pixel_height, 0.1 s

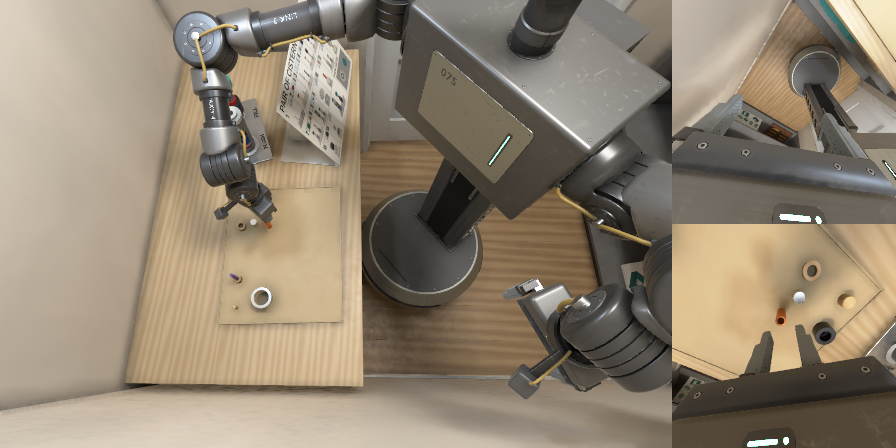R -252 948 367, 1 100 0, -75 0 66, 32. L 263 575 29, 8 99 7, -42 -3 91, 110. Base. Camera 1045, -5 94 33, 100 5 0

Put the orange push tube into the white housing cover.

R264216090499500500500 L533330471500500500500 B500500500
